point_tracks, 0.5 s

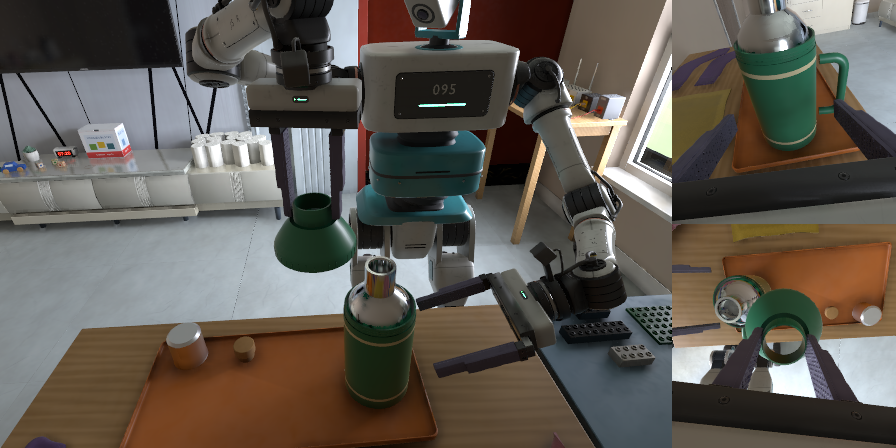R -32 -24 520, 3 85 53, -99 -6 14, 55. L 160 180 620, -92 34 20, -1 -53 85, 128. Base. Camera 608, -3 -85 -53
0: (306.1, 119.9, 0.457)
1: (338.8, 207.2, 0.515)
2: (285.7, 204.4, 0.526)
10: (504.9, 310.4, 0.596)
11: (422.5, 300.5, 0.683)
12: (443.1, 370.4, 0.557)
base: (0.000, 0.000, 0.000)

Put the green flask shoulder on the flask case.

0: (370.4, 133.1, 0.446)
1: (394.4, 220.6, 0.505)
2: (342.6, 217.6, 0.515)
10: (470.5, 316.0, 0.602)
11: (393.1, 305.4, 0.689)
12: (406.9, 375.7, 0.563)
